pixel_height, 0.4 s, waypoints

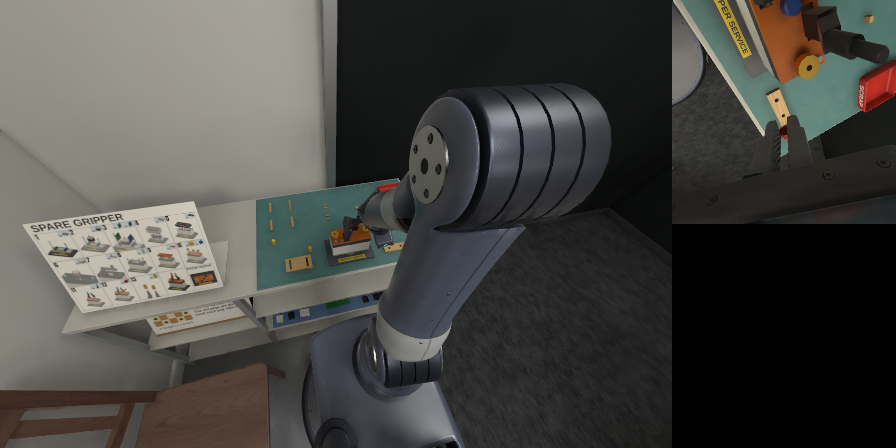R 153 579 414, 26 90 35, -19 -31 93, 11. Base. Head -13 52. Camera 732, 1 79 62, 100 -1 0

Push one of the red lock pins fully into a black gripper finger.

R372238147498433479489 B500500500
